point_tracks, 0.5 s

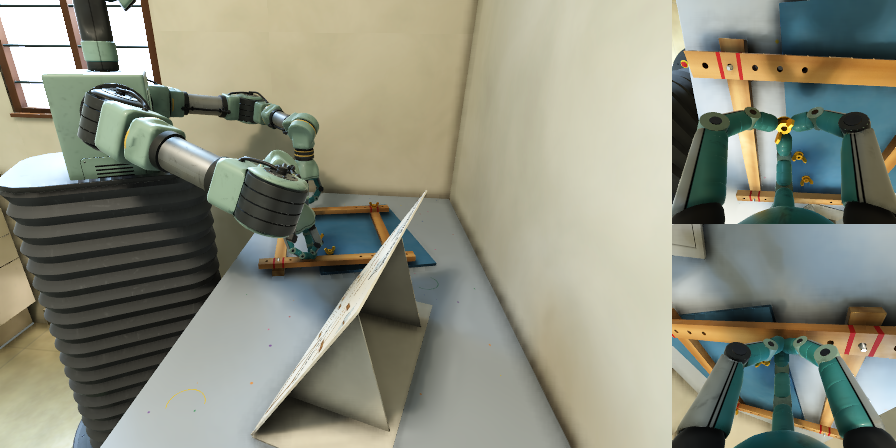R -66 76 954, 27 82 51, -83 -7 55, 0, tips 0 -7 145, 3 3 144, -7 1 145. L -98 -63 1201, -1 91 41, 80 -23 55, 15, tips 0 16 132, 14 -8 132, -12 -7 132. Base. Camera 500, 1 -91 -41
0: (293.7, 214.0, 0.892)
1: (312.1, 253.4, 0.948)
2: (305.9, 252.5, 0.959)
3: (0.000, -0.007, 0.145)
4: (0.003, 0.003, 0.144)
5: (-0.007, 0.001, 0.145)
10: (303.5, 167.0, 1.153)
11: (308.9, 202.3, 1.211)
12: (299.8, 204.5, 1.192)
13: (0.000, 0.016, 0.132)
14: (0.014, -0.008, 0.132)
15: (-0.012, -0.007, 0.132)
base: (0.000, 0.000, 0.000)

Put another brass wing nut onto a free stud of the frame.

0: (293.9, 215.5, 0.891)
1: (317.0, 255.9, 0.938)
2: (301.2, 253.5, 0.966)
3: (0.000, 0.016, 0.131)
4: (-0.023, -0.013, 0.122)
5: (0.023, -0.014, 0.121)
10: (303.9, 167.1, 1.151)
11: (307.4, 202.9, 1.206)
12: (302.0, 204.2, 1.195)
13: (0.000, 0.011, 0.130)
14: (0.003, -0.002, 0.123)
15: (-0.006, -0.005, 0.129)
